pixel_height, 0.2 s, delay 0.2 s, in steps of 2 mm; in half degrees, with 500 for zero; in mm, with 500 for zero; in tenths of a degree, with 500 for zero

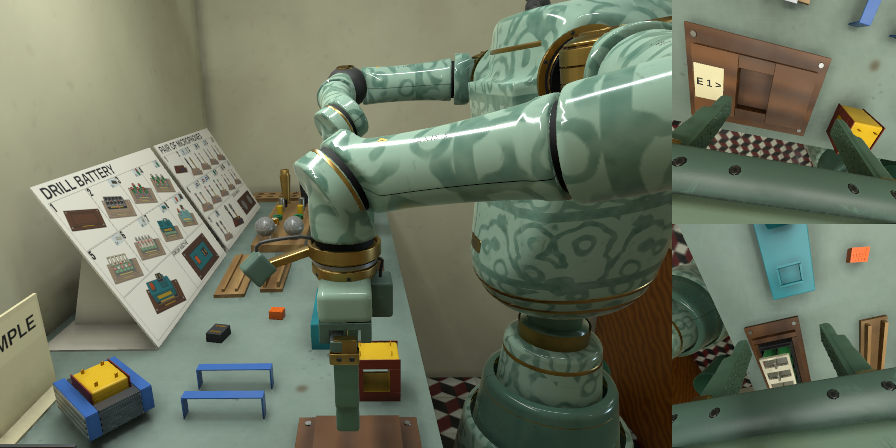R 6 279 820, 0 100 -1, -100 0 4, 76. L 3 297 433, 0 100 0, 4 0 100, 110. Base. Camera 1198, -1 29 96, 100 3 0

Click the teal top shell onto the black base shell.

R331254463500500501500 L348377450500500500500 B500500500
